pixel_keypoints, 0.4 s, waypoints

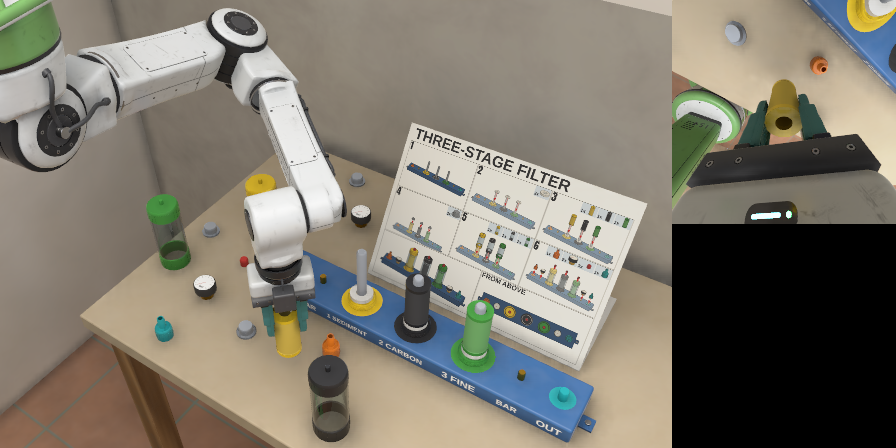R -79 157 1131, 3 74 68, 98 -15 12, 40. Base. Camera 1002, -3 -74 -68

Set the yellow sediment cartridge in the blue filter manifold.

R485450483471541484505534484 B500500500
